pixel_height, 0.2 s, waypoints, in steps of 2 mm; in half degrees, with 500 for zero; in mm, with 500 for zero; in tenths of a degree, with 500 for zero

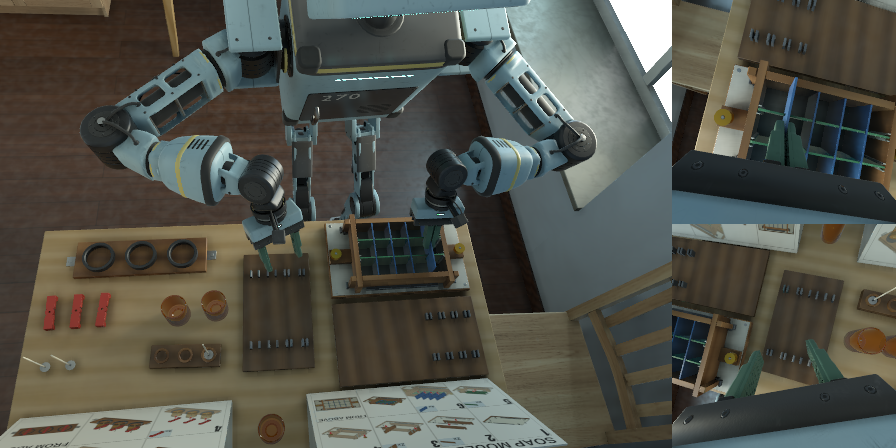R -10 953 404, 22 91 -36, -86 0 -51, 60. L 338 1025 489, 4 91 -40, -100 0 -10, 2. Base. Camera 1914, 10 88 46, 99 -11 0

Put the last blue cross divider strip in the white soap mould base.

L427243442500500500498 B500500500
